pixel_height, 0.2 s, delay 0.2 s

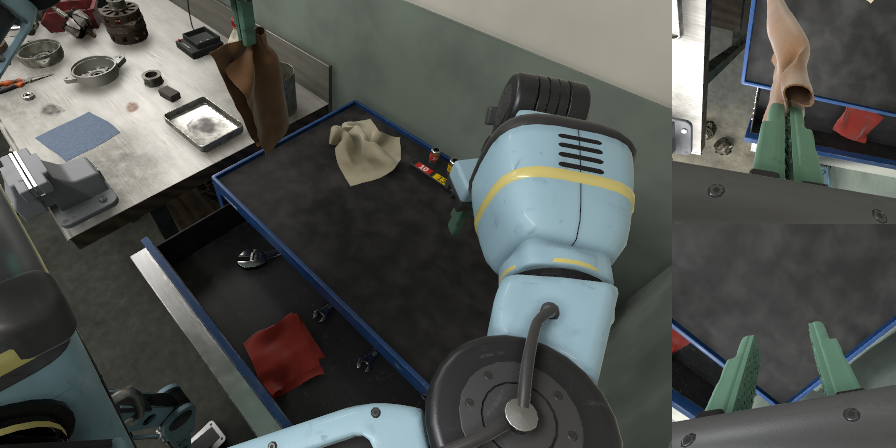R 206 439 358, -2 99 10, 98 1 18, 40. L -144 299 639, -1 100 1, 68 1 -74, 2. Base. Camera 761, 1 78 63, 100 -1 0

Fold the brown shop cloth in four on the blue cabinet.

R471223322 L257068411511500509498 B500500500
